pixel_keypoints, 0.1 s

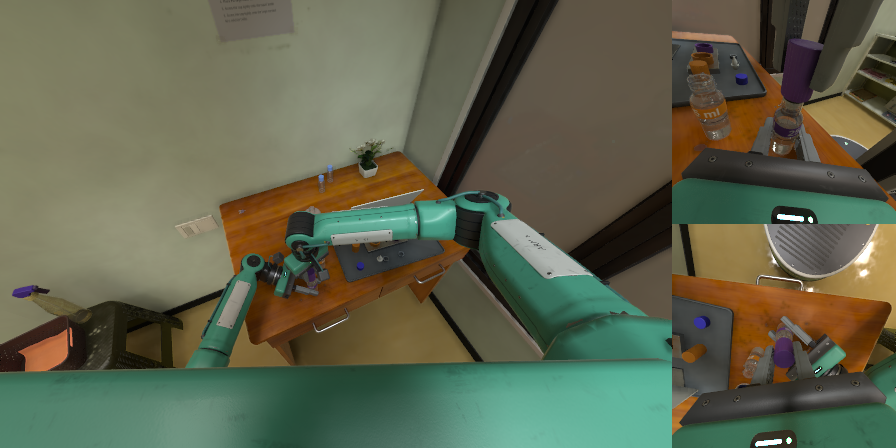R -75 146 726, 1 62 78, -74 53 -41, 27. L -66 204 799, 93 32 16, -16 78 -60, 31. Base. Head -1 52. Camera 776, 0 -62 -79

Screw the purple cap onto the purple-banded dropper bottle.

R469543510479568506468580512 L443576500477601504481583497 B500500500
